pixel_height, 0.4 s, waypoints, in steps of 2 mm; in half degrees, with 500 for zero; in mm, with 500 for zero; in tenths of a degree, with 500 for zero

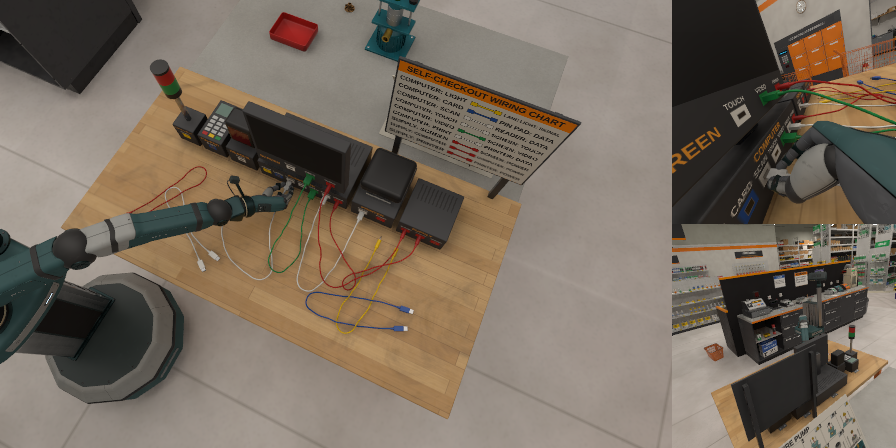R -159 1193 566, 35 49 80, 91 3 -42, 2, tips 16 35 124, 15 60 126, 6 45 63. Base. Camera 2088, 0 94 35, 100 0 0

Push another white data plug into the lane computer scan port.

R285184447500499500498t502518494i503482493m500500500 B500500500
